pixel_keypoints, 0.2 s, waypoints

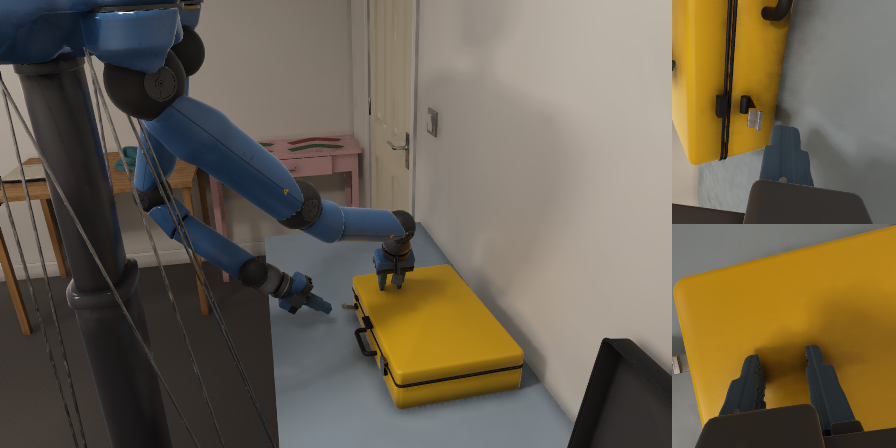R 143 157 1416, -3 68 73, 99 -9 13, 35. L -26 224 1433, 82 46 34, -55 80 25, 0. Base. Camera 831, -4 -92 -40

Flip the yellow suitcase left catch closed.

R557553505543596505561593504 L456596503491630504496619503 B500500500
